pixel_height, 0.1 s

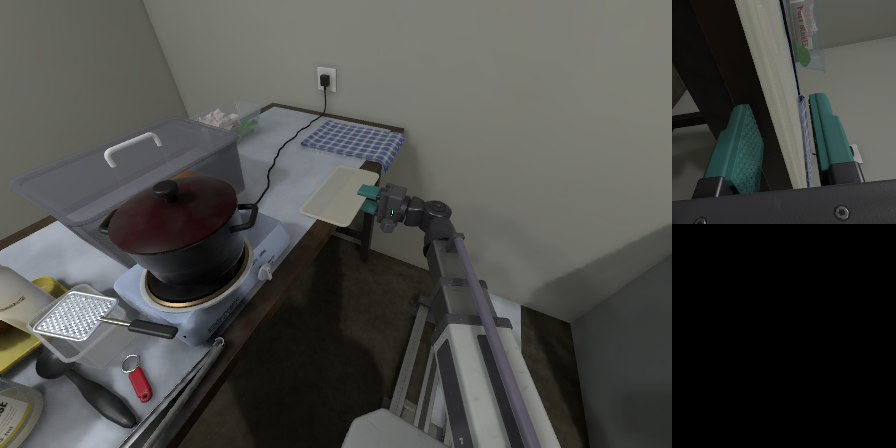R 73 415 531, -90 0 43, 0 -100 1, 35. Base. Head 28 44. Camera 420, 0 69 72, 100 0 0

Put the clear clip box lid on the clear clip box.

R362197005500499500465
